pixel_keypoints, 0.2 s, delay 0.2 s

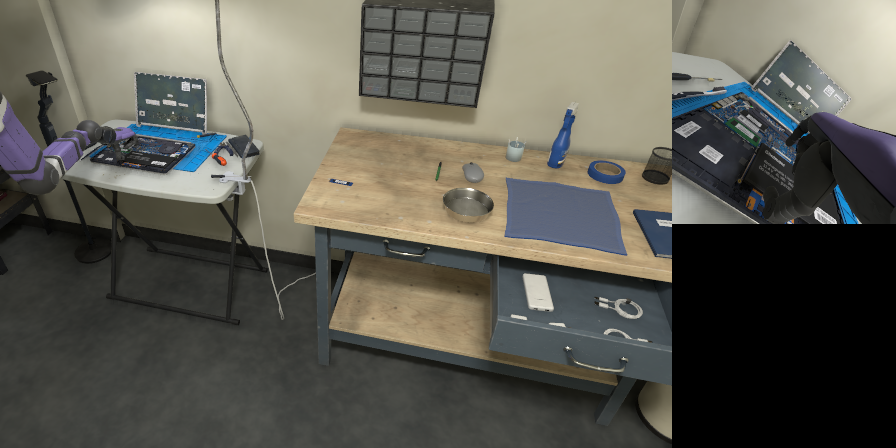R -785 -279 1864, 8 59 81, 26 -79 55, 38, tips 15 8 116, 15 87 117, 6 36 87, -9 32 78, -18 32 70. Base. Camera 1042, 0 -79 -61

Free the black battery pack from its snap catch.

R280356504289401502297382506t500500500i500501500m499500500r500500499l501500500
